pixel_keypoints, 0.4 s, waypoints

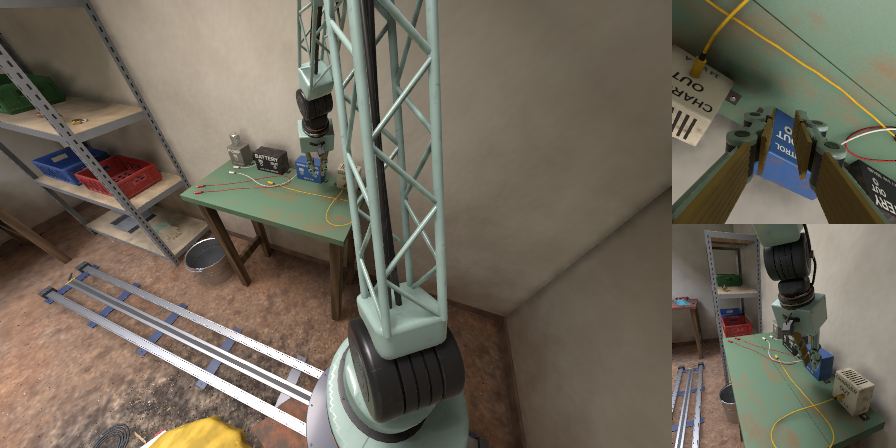R -79 -233 972, -4 38 92, -99 11 -9, 24. Base. Camera 628, 0 -71 -70

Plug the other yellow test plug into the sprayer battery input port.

R469389514473415514463418505 B500500499
